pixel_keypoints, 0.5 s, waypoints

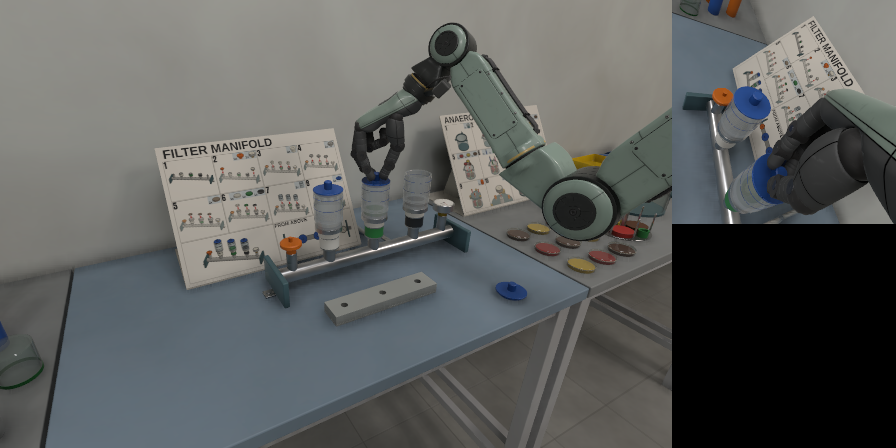R 83 -109 797, 0 90 43, -97 -11 23, 6, tips 19 42 148, 31 66 150, 8 68 150, -13 51 67. Camera 473, 0 -90 -43

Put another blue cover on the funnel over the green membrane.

R542331500549421498530419502t500492500i500509500m500509500r500499502
